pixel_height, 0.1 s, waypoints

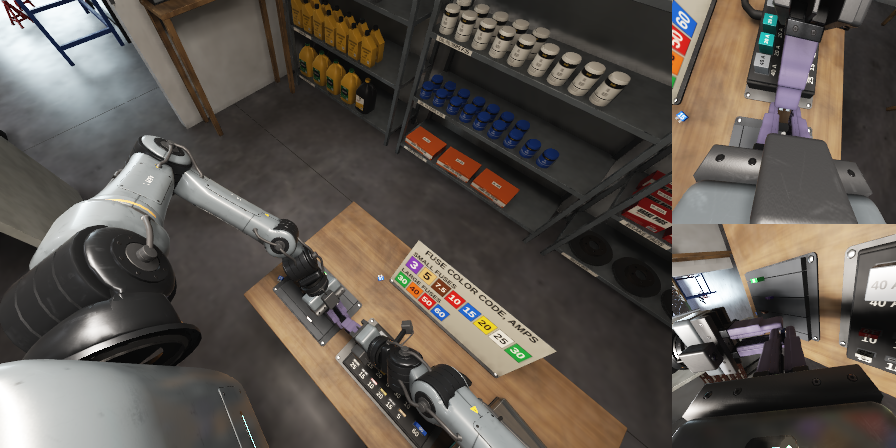R 35 768 116, -49 71 51, 49 71 -51, 9. L 16 779 135, 49 71 -51, -71 0 -70, 18. Base. Camera 893, 0 88 48, 100 0 0

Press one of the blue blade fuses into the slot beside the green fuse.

R348325125499501500491 L341318114501500501513 B500500500
